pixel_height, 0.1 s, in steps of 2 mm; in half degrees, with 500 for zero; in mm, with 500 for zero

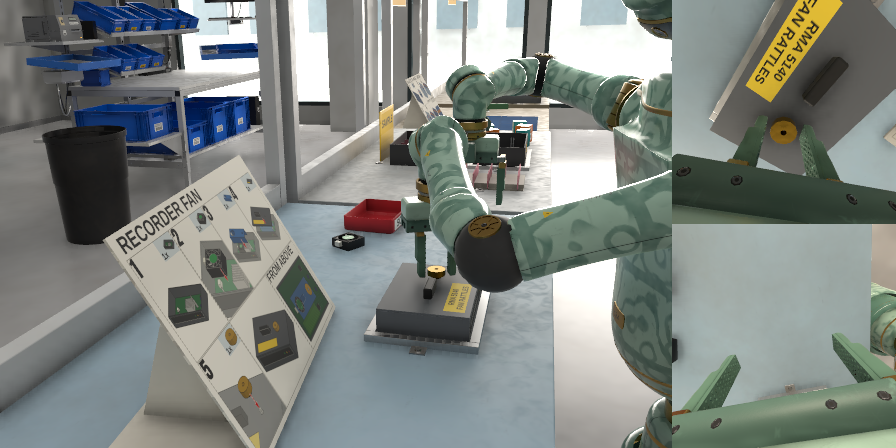R 250 345 1246, 1 100 -1, 95 -1 -30, 110. L 156 402 1015, 0 100 2, -99 1 -10, 40. Camera 1350, -1 30 95, 100 3 0

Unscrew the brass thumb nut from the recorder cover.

L435267474500500500482
